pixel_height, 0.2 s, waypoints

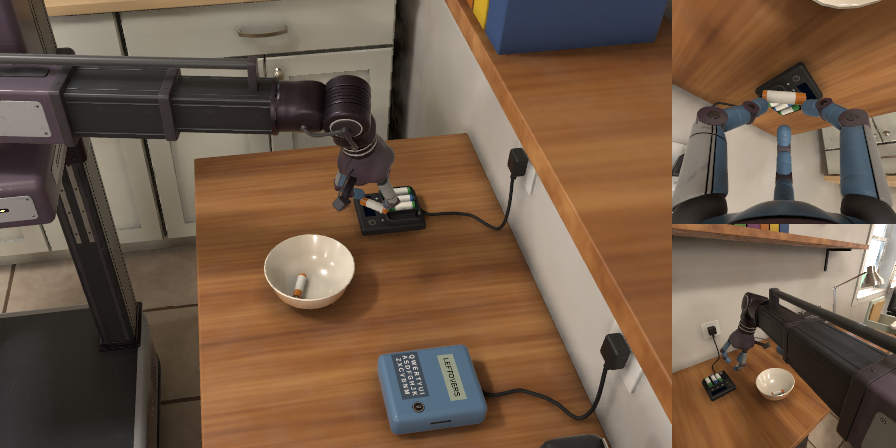R 70 854 973, 22 92 32, -56 -15 81, 37, tips 0 -29 146, 24 18 146, -17 10 143. Camera 976, 0 69 72, 100 0 0

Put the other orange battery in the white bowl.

R367197121494524496485t500505498i494493497m500500500
